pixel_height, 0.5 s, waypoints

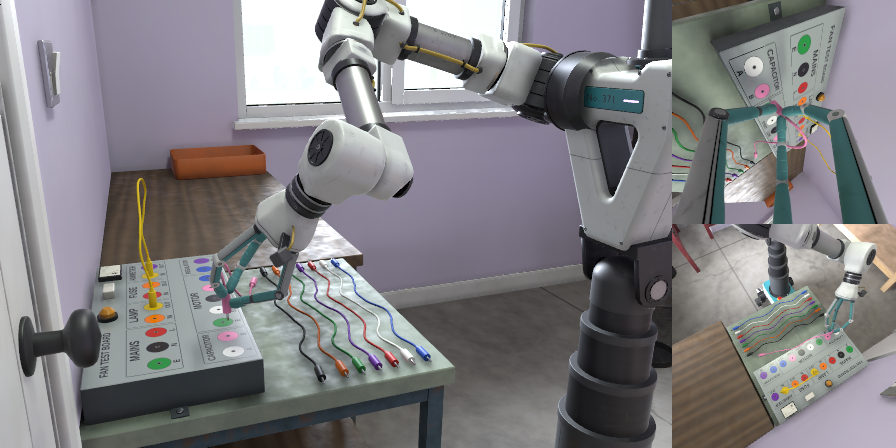R -165 345 808, -59 74 31, -67 -67 33, 9, tips 0 -20 199, 6 0 196, -7 -1 196. Base. Camera 474, 0 29 96, 100 1 0

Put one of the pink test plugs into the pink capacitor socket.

R225294123500500501503i484499494m516499494 B500500500
